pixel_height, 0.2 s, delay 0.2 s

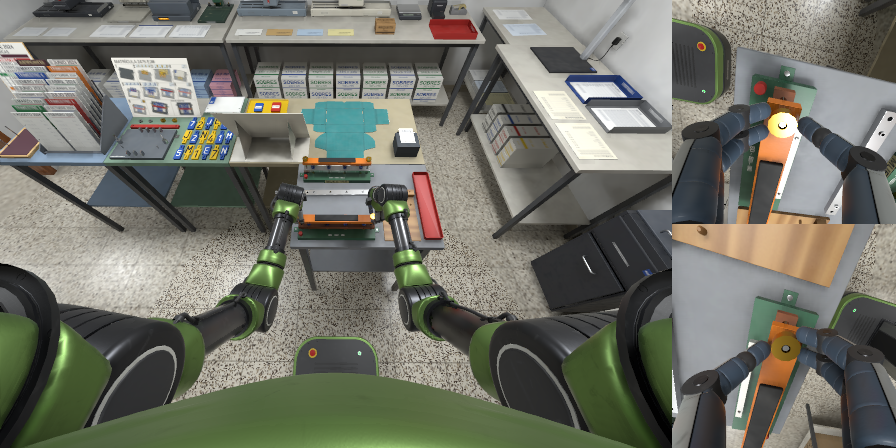R 154 838 524, 0 100 0, 35 0 -94, 24, tips 0 -22 145, 12 20 147, -12 20 147. L -150 838 526, 0 100 0, -11 0 99, 26, tips 0 22 145, 12 -21 147, -12 -22 146. Base. Camera 961, 0 87 50, 100 0 0

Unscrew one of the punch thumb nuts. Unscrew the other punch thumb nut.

R373214123500500500480t500510497i500491498m500491497 L298214123500500500493t500499500i500506500m500504501 B500500500
